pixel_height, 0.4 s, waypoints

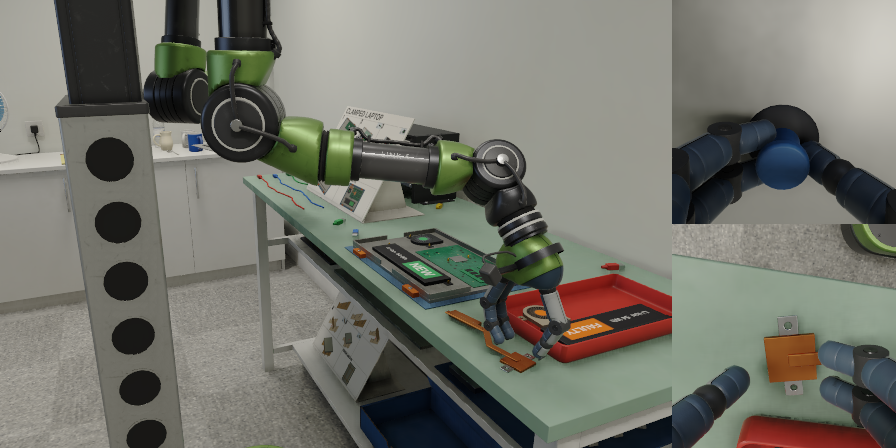R 254 380 678, 0 100 0, -60 0 80, 40, tips 0 -29 146, 12 28 147, -12 28 147. L -218 210 1441, 0 100 0, -46 0 89, 11, tips 0 16 144, 12 -13 145, -12 -12 145. Base. Camera 423, 0 30 96, 100 1 0

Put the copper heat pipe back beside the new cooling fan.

R518352018500499500491t500503499i500497501m500497501 L253138214500500500489t500485494i500515493m500513494 B500500500
